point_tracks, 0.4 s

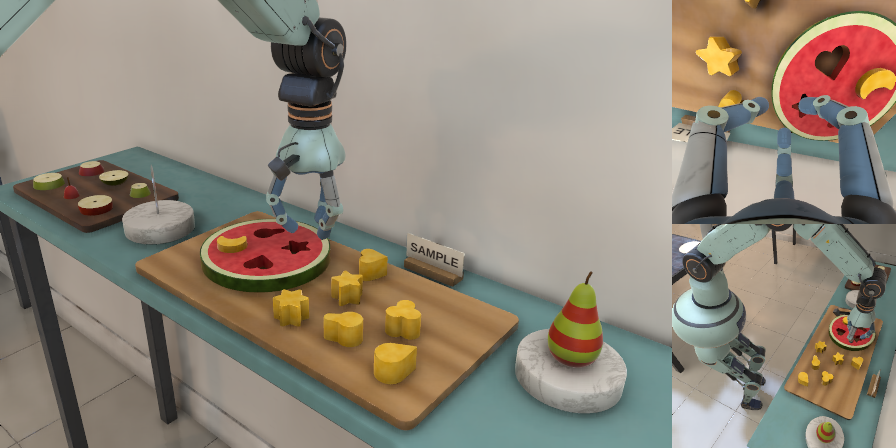R -35 -2 909, 0 90 44, -58 -36 73, 40, tips 0 -28 146, 24 14 146, -24 15 146. Base. Camera 489, 0 -90 -44
0: (309.6, 142.8, 0.856)
1: (322.6, 229.1, 0.887)
2: (299.7, 214.2, 0.931)
3: (0.000, -0.028, 0.146)
4: (0.024, 0.014, 0.146)
5: (-0.024, 0.015, 0.146)
base: (0.000, 0.000, 0.000)

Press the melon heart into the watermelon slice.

0: (369.8, 149.4, 0.844)
1: (376.6, 237.9, 0.871)
2: (359.9, 220.1, 0.922)
4: (0.025, 0.015, 0.146)
